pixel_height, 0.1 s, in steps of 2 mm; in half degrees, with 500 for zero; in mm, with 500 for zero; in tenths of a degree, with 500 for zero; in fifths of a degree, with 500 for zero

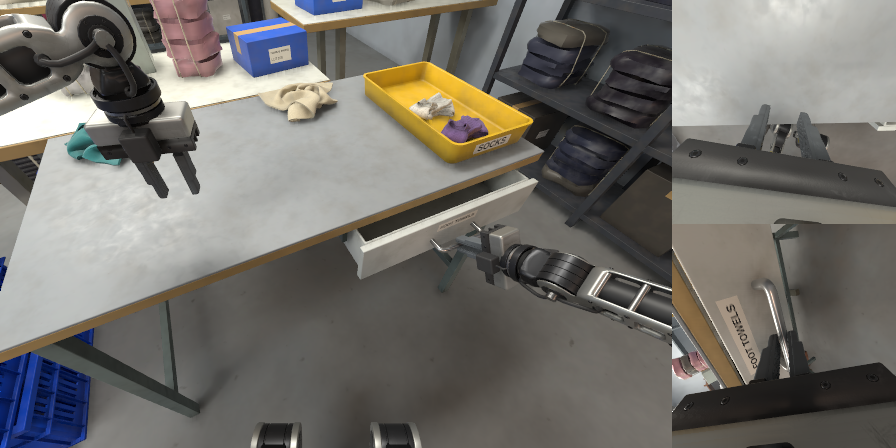R 283 512 389, -35 57 74, 25 82 -52, 12. L -244 297 338, 0 100 0, 98 0 19, 36. Base. Head 0 49. Camera 1159, 0 75 66, 100 0 0

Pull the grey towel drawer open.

R470252324499500501488 L177186431 B500500500 E500501
